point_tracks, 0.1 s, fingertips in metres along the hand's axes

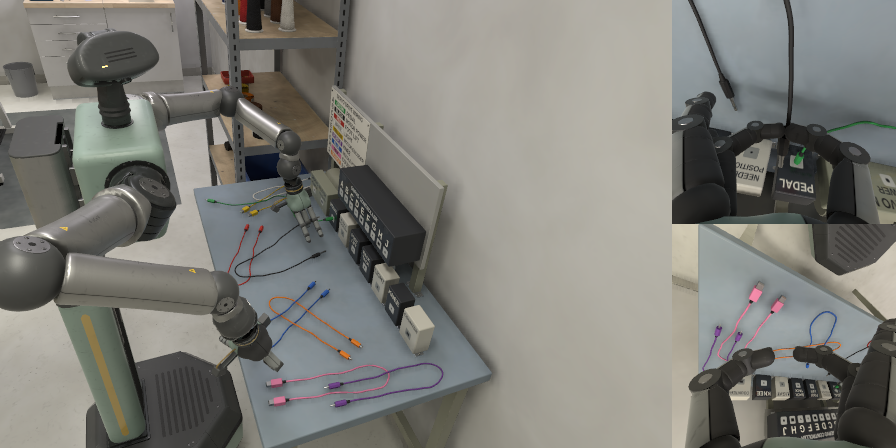R -167 300 1040, 9 55 83, -80 -46 39, 18, tips 0 -19 129, 23 100 131, 0 17 130, -23 100 131. L -113 3 1599, 15 78 61, -49 -47 73, 0, tips 0 10 128, 23 -80 144, 0 -7 131, -23 -86 142. Base. Camera 1020, 8 -81 -59
0: (248.1, 337.1, 0.941)
1: (267.3, 360.3, 1.033)
2: (254.9, 350.7, 1.047)
3 thumb: (0.000, -0.019, 0.129)
4 index: (0.023, 0.100, 0.131)
5 middle: (0.000, 0.017, 0.130)
6 ring: (-0.023, 0.100, 0.131)
10: (295.5, 195.6, 1.526)
11: (301.3, 222.4, 1.606)
12: (303.9, 225.1, 1.592)
13 thumb: (0.000, 0.010, 0.128)
14 index: (0.023, -0.080, 0.144)
15 middle: (0.000, -0.007, 0.131)
16 ring: (-0.023, -0.086, 0.142)
base: (0.000, 0.000, 0.000)

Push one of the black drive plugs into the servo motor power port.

0: (248.1, 336.6, 0.941)
1: (267.4, 359.9, 1.033)
2: (254.9, 350.3, 1.048)
3 thumb: (0.000, -0.018, 0.129)
4 index: (0.023, 0.103, 0.128)
5 middle: (0.000, 0.017, 0.131)
6 ring: (-0.023, 0.103, 0.128)
10: (291.6, 187.3, 1.559)
11: (296.8, 214.5, 1.638)
12: (299.1, 217.1, 1.623)
13 thumb: (0.000, -0.002, 0.120)
14 index: (0.023, -0.078, 0.145)
15 middle: (0.000, 0.014, 0.115)
16 ring: (-0.023, -0.089, 0.140)
